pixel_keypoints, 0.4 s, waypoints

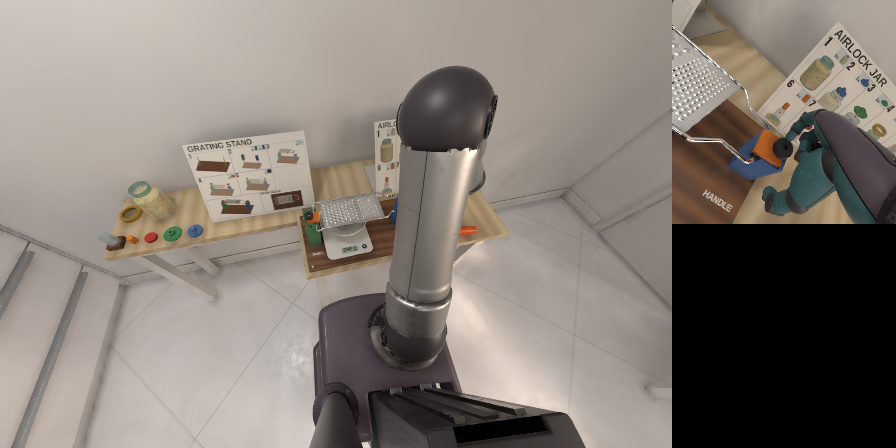R 268 -86 780, 0 54 84, -31 -80 51, 44, tips 16 7 122, 15 88 119, 7 44 74, -10 40 66, -21 39 59. Base. Camera 777, 0 -53 -84

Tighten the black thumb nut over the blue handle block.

R584421529577466531570450520t500510491i501488494m500500500r500500500l500500500 B500500500
